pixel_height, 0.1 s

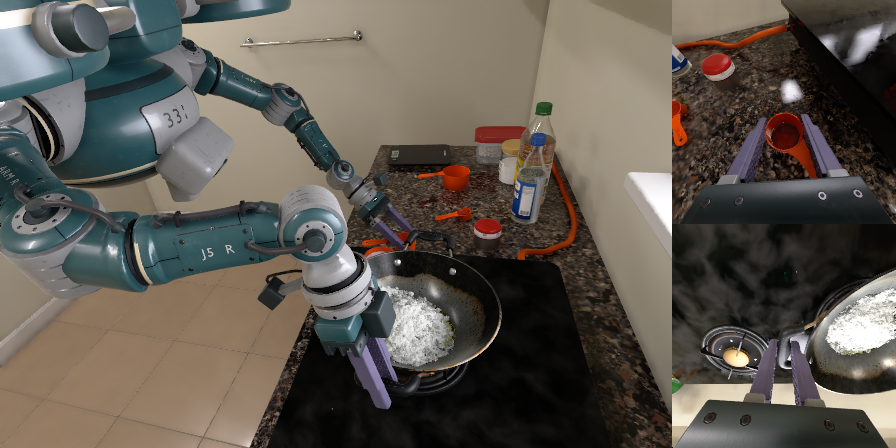R 15 414 283, 25 96 -9, 37 -1 93, 18. L 118 567 768, 66 64 -40, -52 0 -85, 49. Camera 620, -5 54 84, 100 10 0

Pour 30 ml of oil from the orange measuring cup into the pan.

R383386205500500500495 L408247032500499500496
